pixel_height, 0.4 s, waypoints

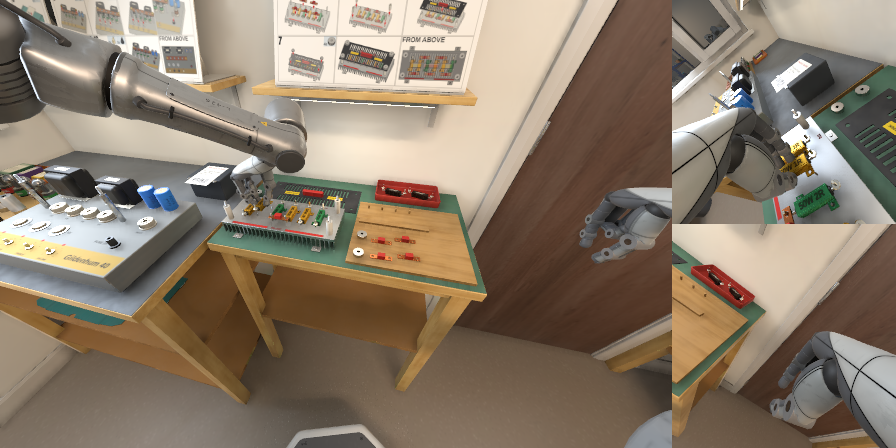R 445 283 266, -1 100 0, 23 0 97, 8, tips 16 33 134, 16 68 136, 7 47 80, -11 43 71. L -201 341 492, -1 100 0, 97 1 -23, 11, tips 16 -36 134, 25 -63 136, 7 -64 135, -11 -47 60. Base. Head -5 41. Camera 421, 0 65 76, 100 0 0

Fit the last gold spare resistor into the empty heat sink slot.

R593247138500500500499t500500500i500500500m500500500r500500500 L261203066499498500489t500485495i498509497m500507497r500500500 B500500500
